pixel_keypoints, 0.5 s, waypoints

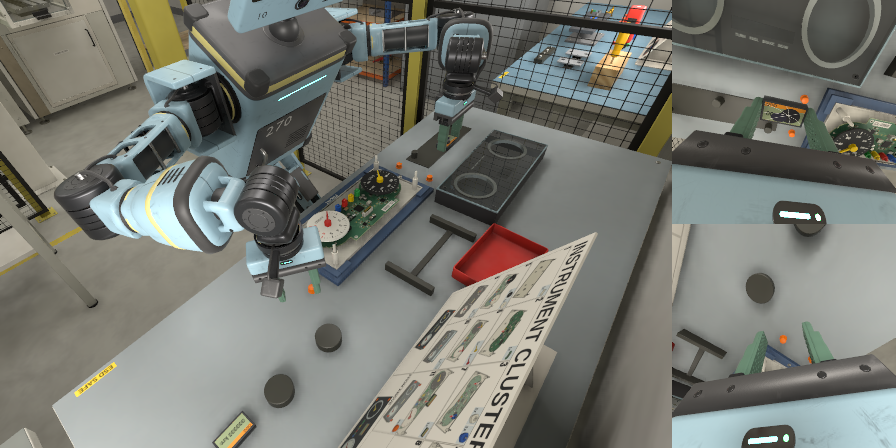R -64 112 625, 12 68 72, -97 23 -5, 50. L 286 -212 927, 6 72 69, -65 55 -53, 57. Base. Camera 596, -6 -72 -69

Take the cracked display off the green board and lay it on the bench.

R417594406459662403416657430 L624340573609409572621393563
